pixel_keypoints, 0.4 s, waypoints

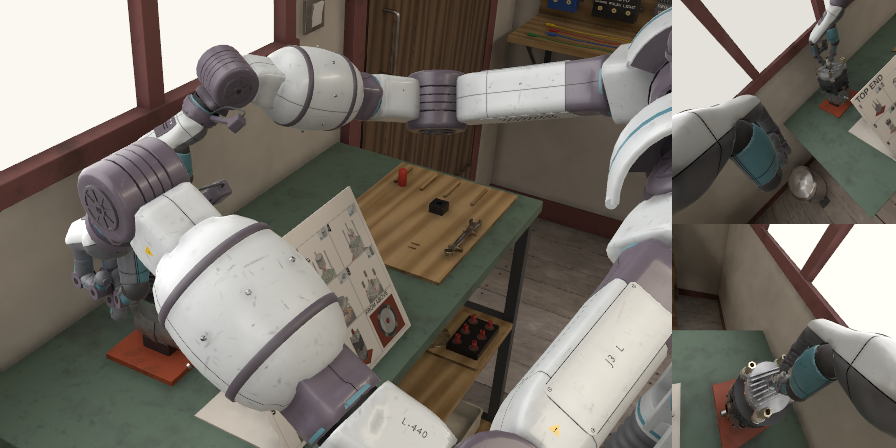R -297 -27 1484, -7 86 50, -96 8 -26, 3, tips 23 42 153, 25 74 155, 9 56 79. L -265 103 1055, -3 86 51, 67 40 -63, 0, tips 29 -55 100, 26 -61 154, 8 -55 93. Base. Camera 1038, 3 -86 -51

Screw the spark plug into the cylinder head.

R323379500334474500316476499t499495499i499504500m500499510 L270498499284632499275620499t501500500i500501500m500500501 B500500500
